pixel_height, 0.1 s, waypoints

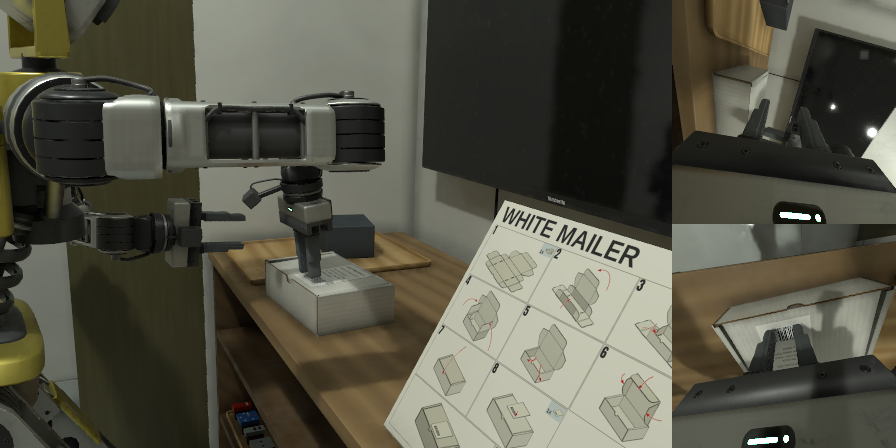R -42 328 1094, 9 99 4, -46 0 89, 26. L -175 284 1167, 88 9 47, 8 -100 4, 40. Base. Camera 414, 0 22 97, 100 -1 0

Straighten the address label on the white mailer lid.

R308247126500500501505 L235230130500500500500 B499500500
